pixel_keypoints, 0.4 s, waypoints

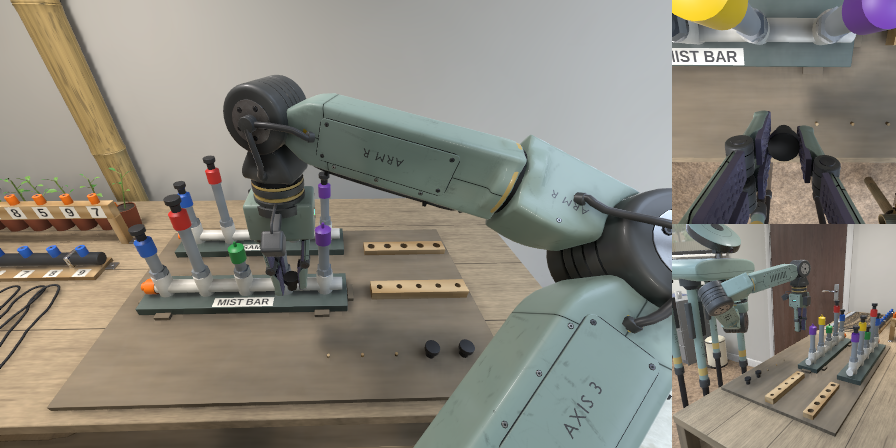R -70 84 436, 0 82 58, 100 -2 2, 22. Base. Head 0 35. Camera 485, 0 -82 -58

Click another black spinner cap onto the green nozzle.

R386412568394513558413513557 B500500500 E501499
